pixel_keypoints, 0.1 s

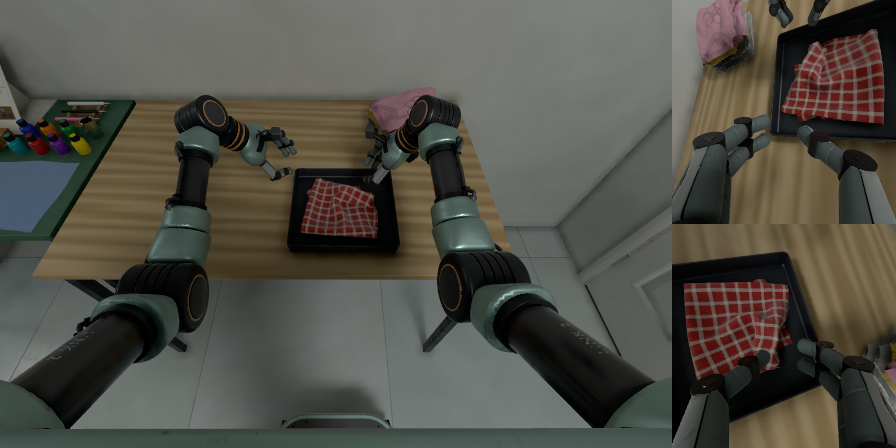R 85 -132 792, -41 27 87, 26 -88 39, 29, tips 0 -24 145, 12 23 147, -12 23 146. L -117 -153 770, 53 15 83, 1 98 -18, 29, tips 0 24 145, 12 -23 147, -12 -23 147. Base. Head 0 54. Camera 1478, 0 -58 -81

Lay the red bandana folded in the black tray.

R555387514527436511533409516t500501500i500500500m500500500 L414378500451421499451388501t500501500i500500500m500500500 B500500500 E500500
